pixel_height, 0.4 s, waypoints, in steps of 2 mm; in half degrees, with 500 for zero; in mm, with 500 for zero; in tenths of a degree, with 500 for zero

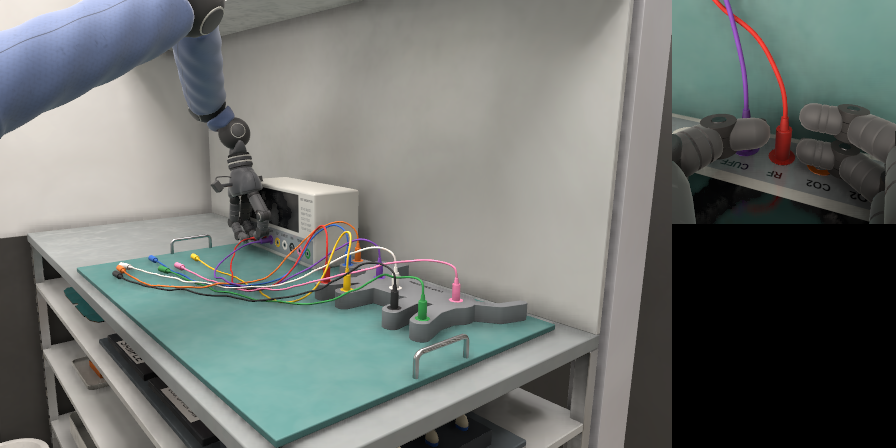R -197 296 1303, 19 97 -17, -58 25 78, 21, tips 0 -22 158, 15 21 160, -15 21 160. Base. Camera 1230, 0 19 98, 100 0 0

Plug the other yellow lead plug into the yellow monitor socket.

R245230480500482503499t500500501i500500500m500500500 B500500500
